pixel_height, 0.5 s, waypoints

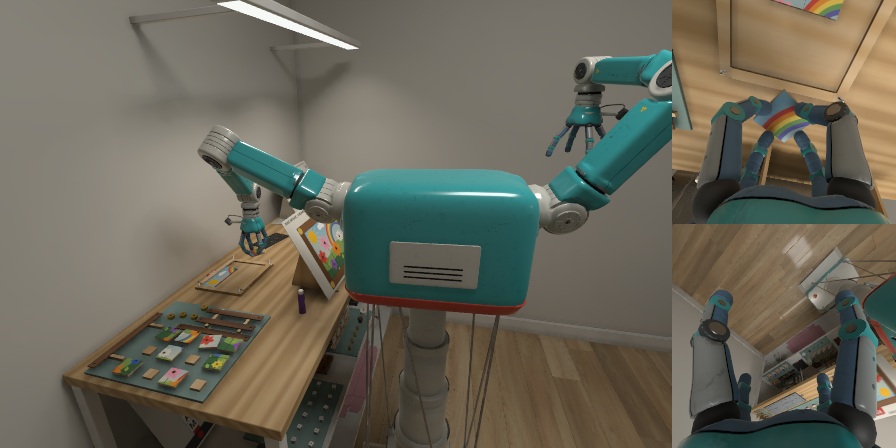R 675 190 1010, 0 100 0, -98 0 22, 126, tips 0 -73 123, 72 0 123, 0 72 123, -72 0 123. L -319 528 1184, -2 100 -2, -64 1 77, 37, tips 0 24 122, 27 0 123, 0 -26 122, -26 0 123. Base. Camera 654, -1 35 94, 100 4 0

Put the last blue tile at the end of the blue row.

R576152464500500500500i500500500r500500500 L237241116492588505485t500496499i491500497m500509497r508500498
